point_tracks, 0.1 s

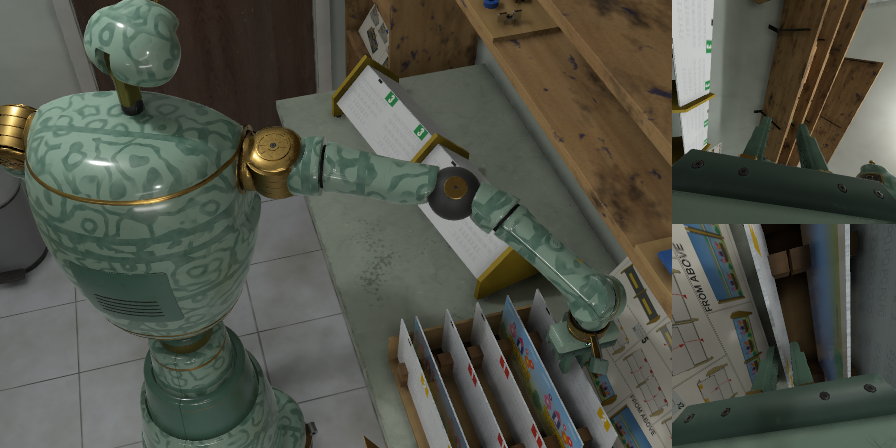R 435 259 1417, 4 66 75, -97 21 -14, 18. L -235 -197 1800, 74 -57 -37, -64 -40 -65, 36. Base. Camera 1357, -2 -67 -74
0: (584.3, 327.0, 1.328)
1: (580.4, 361.0, 1.420)
2: (561.3, 366.0, 1.415)
10: (200.2, 169.4, 1.844)
11: (225.7, 133.3, 1.781)
12: (243.1, 144.7, 1.818)
base: (0.000, 0.000, 0.000)

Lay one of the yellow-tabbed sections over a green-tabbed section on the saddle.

0: (584.4, 327.1, 1.328)
1: (576.0, 362.2, 1.419)
2: (565.9, 364.9, 1.416)
10: (200.2, 169.5, 1.844)
11: (225.8, 133.4, 1.781)
12: (243.2, 144.8, 1.818)
